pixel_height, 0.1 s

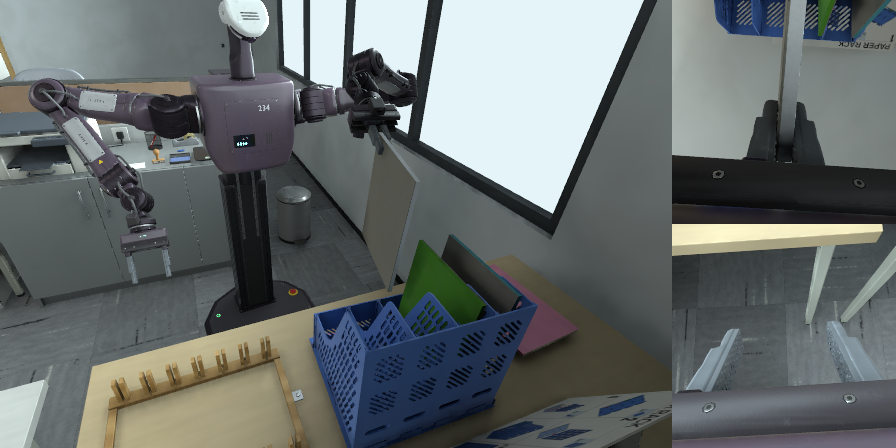R -470 632 723, 26 77 -59, -91 0 -41, 70. L 116 256 738, 21 41 -89, 97 1 23, 10. Base. Camera 728, 2 53 85, 100 -4 0

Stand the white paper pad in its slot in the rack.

R151275096 L381157467486498496490
